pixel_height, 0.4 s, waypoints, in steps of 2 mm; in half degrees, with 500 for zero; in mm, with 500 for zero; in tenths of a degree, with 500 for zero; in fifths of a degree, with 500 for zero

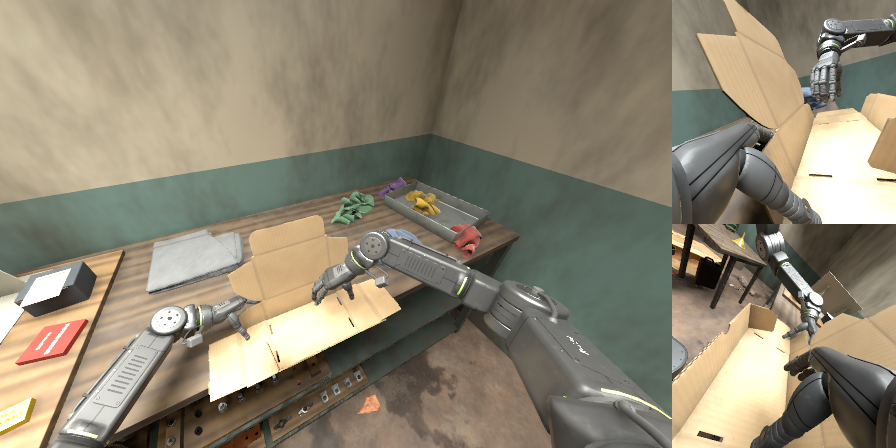R -5 525 374, -6 100 0, -98 -6 -18, 81, tips 13 -10 103, 17 88 105, 4 90 105, -11 90 102, -24 88 86. L -222 583 351, 63 78 2, -44 37 -82, 81, tips 17 10 104, 17 -81 106, 3 -90 105, -10 -90 102, -24 -88 86. Base. Head -13 36. Camera 1413, 0 59 81, 100 0 0

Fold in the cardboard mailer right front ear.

R356289457493532517500t500500500i500501499m500499500r500500500l500500500 L258320409503500499500t482508495i500501500m500500499r500500500l500500500 B500500500
